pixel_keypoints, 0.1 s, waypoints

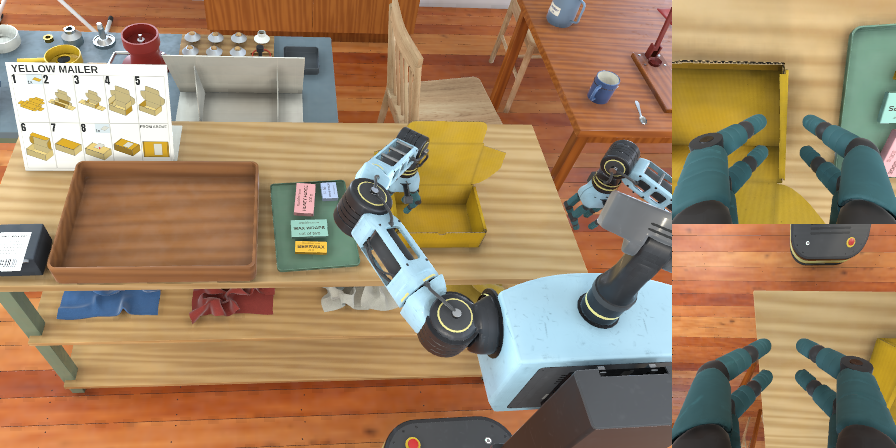R 625 -11 1457, -4 60 80, -100 4 -8, 24, tips 19 -20 131, 19 20 131, -19 20 131, -19 -20 131. L 160 -53 1521, -7 60 80, -100 1 -10, 35, tips 19 26 131, 19 -25 131, -19 -25 131, -19 25 131. Base. Camera 1275, 7 -60 -79

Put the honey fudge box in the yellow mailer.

R762446500752491500734492499t500500500i500501500m500499500r500500500 L563439448541487450571486452t500512500i500487500m500487500r500513500 B500500500
